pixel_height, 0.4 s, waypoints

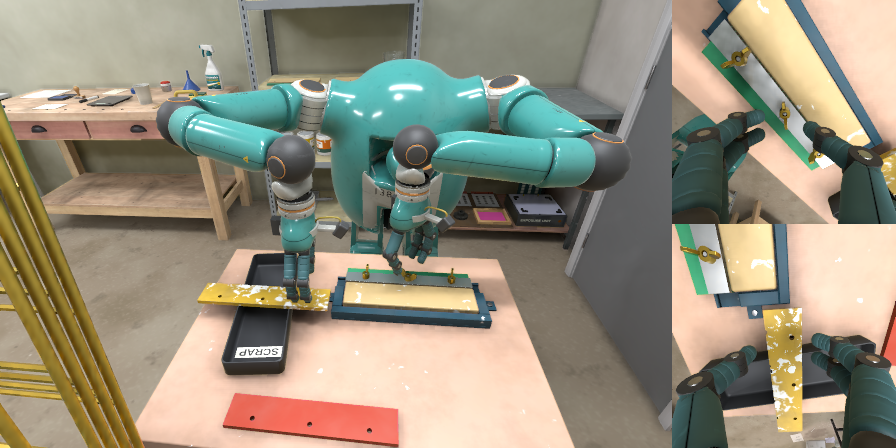R -73 440 509, 1 100 0, -13 0 -99, 61, tips 0 -39 145, 12 38 147, -12 39 147. L 124 451 569, 1 100 0, -75 1 -66, 42, tips 0 30 145, 12 -29 146, -12 -29 147. Base. Camera 525, -2 53 85, 100 4 0

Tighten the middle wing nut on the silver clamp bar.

R305279085500499500501t500500500i500500499m500500500 L406260074500497500500t500500500i500499500m500500500 B500500500
